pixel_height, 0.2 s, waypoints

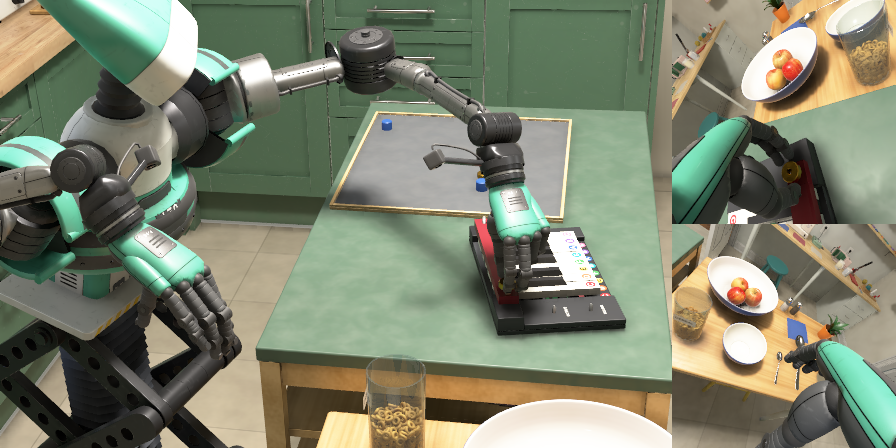R -207 696 1098, 1 100 0, 89 -1 -45, 96, tips 15 -12 123, 21 106 124, 4 106 125, -13 107 122, -28 104 102. L 219 844 1441, 0 100 1, -24 0 97, 28, tips 15 -26 124, 24 -69 125, 7 -69 125, -10 -42 57, -22 -41 51. Base. Camera 915, -2 46 89, 100 4 0

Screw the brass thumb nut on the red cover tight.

R184328218500501501500t500500500 L507276070499466500499t500500500i500500500m500500500r500502504l501501504 B500500500
